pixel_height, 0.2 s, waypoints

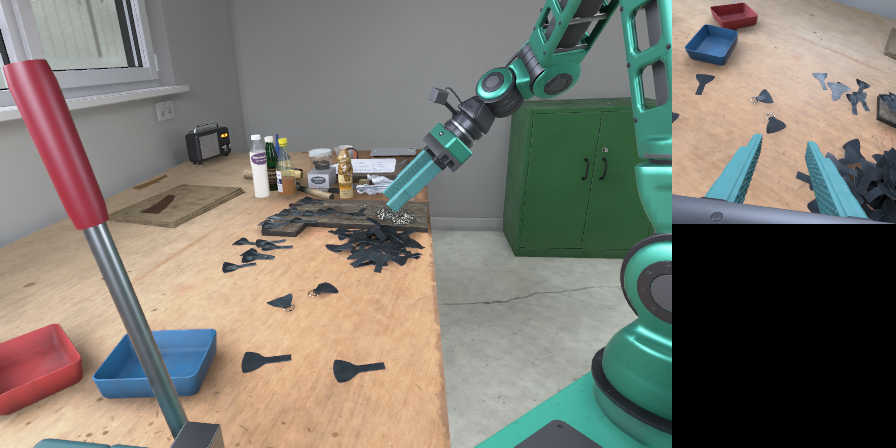R 99 266 839, -71 70 3, -2 -6 100, 55. Camera 460, -2 35 94, 100 5 0

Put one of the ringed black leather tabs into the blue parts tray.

R371213162498482498500
